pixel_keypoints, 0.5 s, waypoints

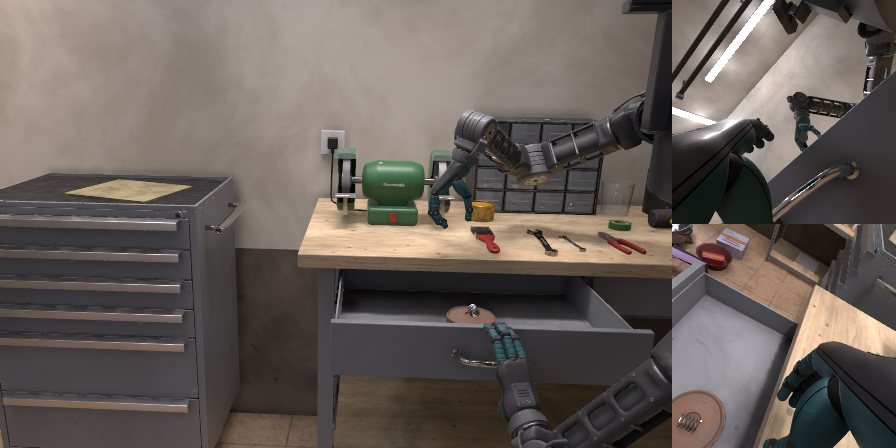R 290 -11 1378, 31 94 15, -93 27 24, 42, tips 15 19 124, 21 76 125, 4 77 126, -12 77 122. L 309 274 1090, -18 -3 98, 2 100 3, 96, tips 15 34 109, 21 -127 110, 4 -128 111, -12 -128 107. Base. Camera 600, 1 -97 -26

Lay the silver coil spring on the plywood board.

R637479446650554460619554451t500498500i500500500m500499499r500501500 L692631462661668462659575471t500493505i500505504m500506503r500504503 B500500500
